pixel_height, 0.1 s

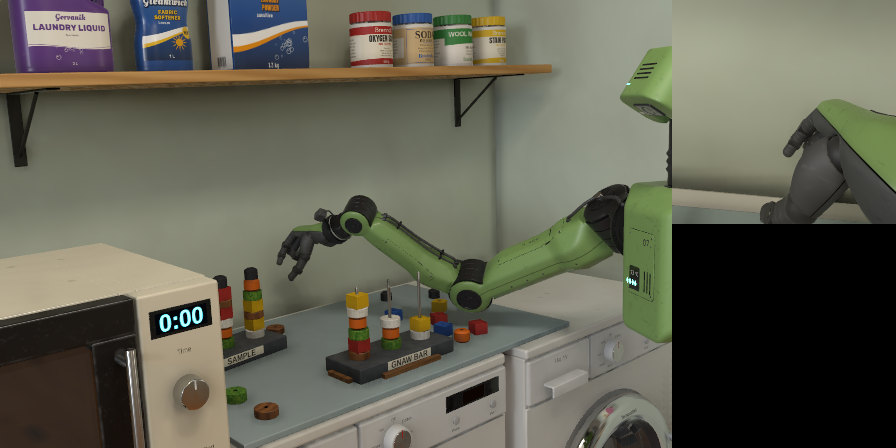R -129 367 1622, -57 82 0, -41 -29 87, 37, tips 15 11 124, 15 82 125, 6 44 74, -10 40 66. Base. Camera 508, -1 17 99, 100 5 0

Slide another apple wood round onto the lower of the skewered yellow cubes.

R280286104486500483499t500501500i500500500m500500500r500500500
